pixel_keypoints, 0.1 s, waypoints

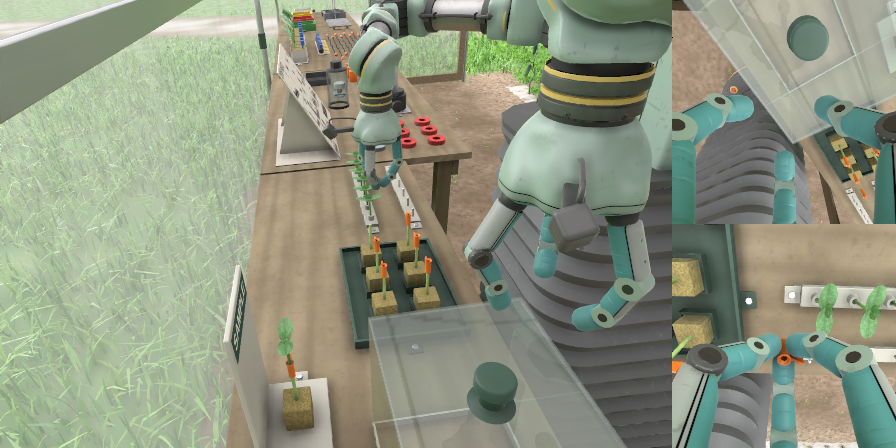R 84 -88 889, 7 84 53, 39 -52 76, 5, tips 0 -11 146, 9 5 146, -9 5 147. L 170 53 360, 7 84 54, -99 11 -4, 54, tips 0 35 147, 30 -18 147, -31 -17 147. Base. Camera 539, -7 -84 -54

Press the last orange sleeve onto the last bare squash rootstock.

R533360415534455423535448421t500503498i495498497m506497497 L736393501658603501751587500t500500500i500500500m499499499 B500500500
